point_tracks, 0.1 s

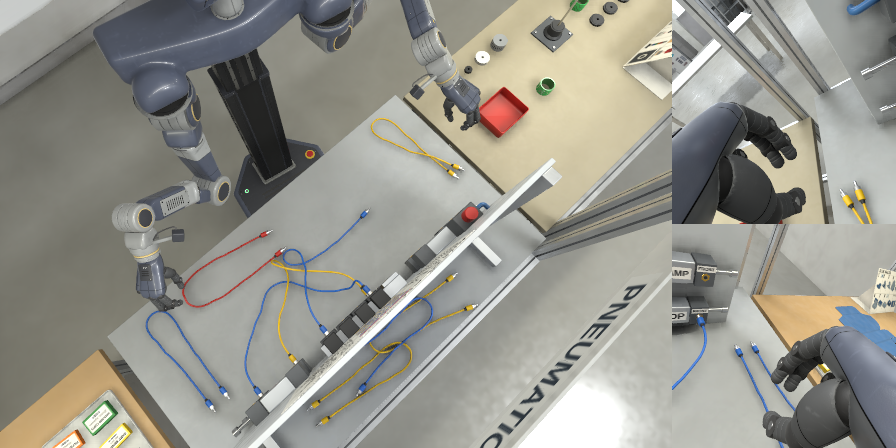R -407 179 1059, 24 45 86, -10 89 -44, 27, tips 15 26 124, 24 68 126, 6 68 125, -10 41 66, -22 39 60. L 338 -285 1139, 15 35 92, -81 -49 32, 27, tips 15 -26 124, 24 -67 125, 6 -68 125, -10 -40 66, -21 -39 60. Base. Camera 2173, 0 -24 -97
0: (147.7, 277.1, 0.956)
1: (179.4, 283.8, 1.070)
2: (174.6, 301.4, 1.049)
3: (0.015, 0.026, 0.124)
4: (0.024, 0.068, 0.126)
5: (0.006, 0.068, 0.125)
6: (-0.010, 0.041, 0.066)
7: (-0.022, 0.039, 0.060)
10: (462.9, 92.3, 1.028)
11: (449.4, 116.8, 1.147)
12: (464.7, 123.8, 1.132)
13: (0.015, -0.026, 0.124)
14: (0.024, -0.067, 0.125)
15: (0.006, -0.068, 0.125)
16: (-0.010, -0.040, 0.066)
17: (-0.021, -0.039, 0.060)
base: (0.000, 0.000, 0.000)

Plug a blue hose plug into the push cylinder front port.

0: (147.8, 277.1, 0.956)
1: (179.6, 283.9, 1.070)
2: (174.8, 301.4, 1.049)
10: (458.4, 97.6, 1.036)
11: (445.0, 121.3, 1.155)
12: (458.5, 130.3, 1.139)
